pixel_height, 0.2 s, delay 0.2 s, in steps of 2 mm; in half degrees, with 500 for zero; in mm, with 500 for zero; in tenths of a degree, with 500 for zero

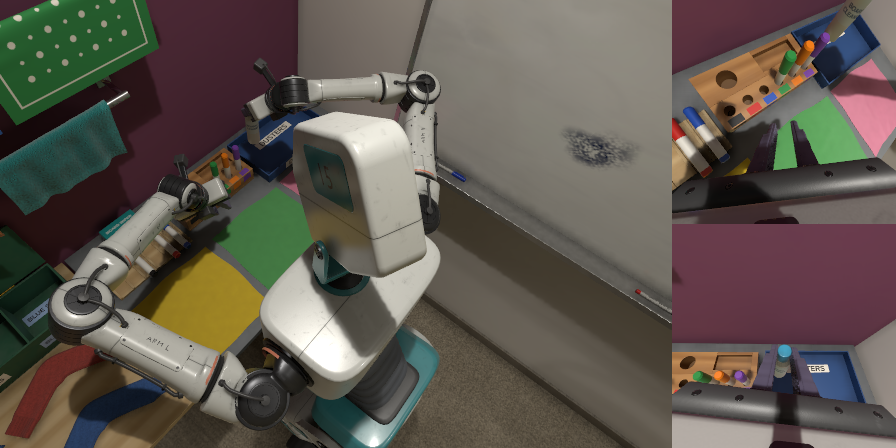R -164 844 883, -48 71 51, 73 0 68, 23. L -227 959 632, 15 88 45, 88 -33 35, 26. Base. Camera 1799, 7 85 53, 100 -8 0

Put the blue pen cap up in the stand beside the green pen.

R250108478500500500477 L186215427478461519500 B500500500
